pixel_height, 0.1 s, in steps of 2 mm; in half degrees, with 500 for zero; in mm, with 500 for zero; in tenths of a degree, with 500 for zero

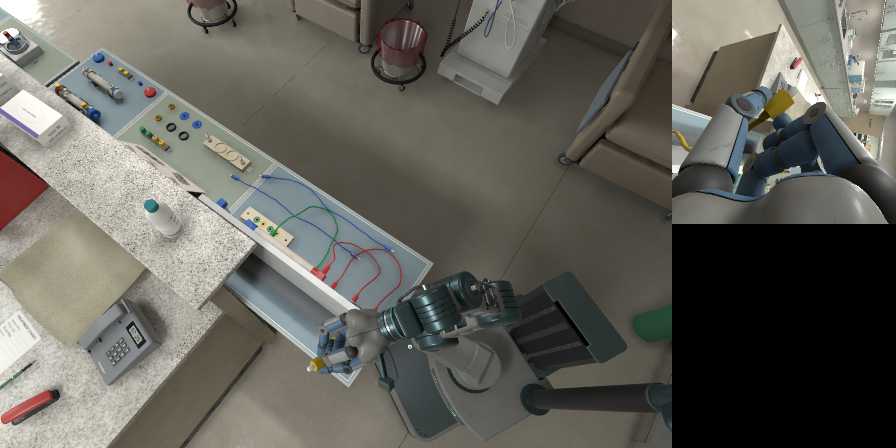R -57 832 90, -82 53 -23, -50 -46 73, 10, tips 0 -33 167, -17 0 125, 0 -4 145, 23 0 95. Base. Camera 2247, -3 91 41, 100 3 0

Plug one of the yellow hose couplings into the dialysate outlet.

R316350728486506512490t500517496i496500496m500484486r501500503 B500500500
